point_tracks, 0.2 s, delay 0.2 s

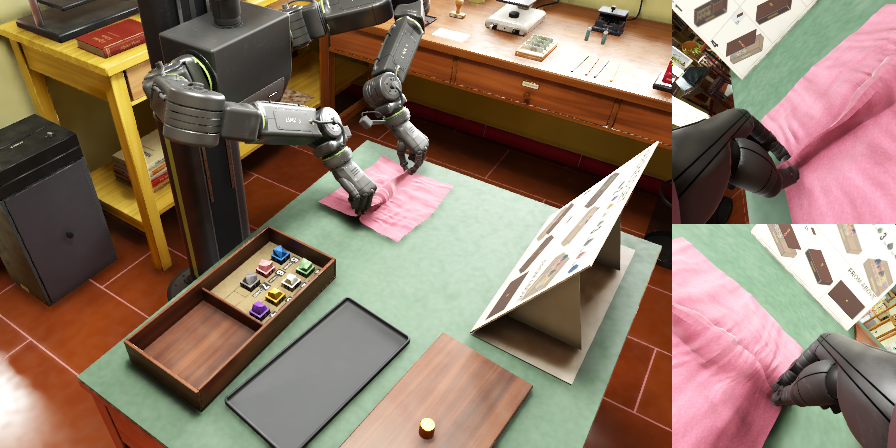R 54 -31 1254, 0 77 64, 81 38 -46, 0, tips 9 35 105, 14 43 105, 5 37 53, -8 36 47, -18 35 43. L 177 -129 1389, 0 77 64, -81 -38 45, 0, tips 13 -32 103, 14 -44 104, 6 -38 52, -9 -36 47, -18 -35 43. Base. Camera 1630, 0 -77 -64
0: (361.5, 162.4, 1.177)
1: (356.3, 206.8, 1.259)
2: (363.9, 210.2, 1.250)
3: (0.009, 0.035, 0.105)
4: (0.014, 0.043, 0.105)
5: (0.005, 0.037, 0.053)
6: (-0.008, 0.036, 0.047)
7: (-0.018, 0.035, 0.043)
10: (413.0, 125.5, 1.312)
11: (405.0, 167.8, 1.393)
12: (412.2, 170.6, 1.384)
13: (0.013, -0.032, 0.103)
14: (0.014, -0.044, 0.104)
15: (0.006, -0.038, 0.052)
16: (-0.009, -0.036, 0.047)
17: (-0.018, -0.035, 0.043)
base: (0.000, 0.000, 0.000)

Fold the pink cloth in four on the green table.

0: (361.4, 162.5, 1.177)
1: (356.2, 206.9, 1.259)
2: (363.9, 210.3, 1.250)
3: (0.014, 0.052, 0.100)
4: (0.017, 0.029, 0.100)
6: (-0.009, 0.036, 0.047)
10: (412.7, 119.6, 1.299)
11: (404.7, 162.6, 1.381)
12: (412.0, 165.4, 1.372)
13: (0.014, -0.041, 0.100)
14: (0.015, -0.036, 0.101)
16: (-0.009, -0.036, 0.046)
17: (-0.018, -0.034, 0.043)
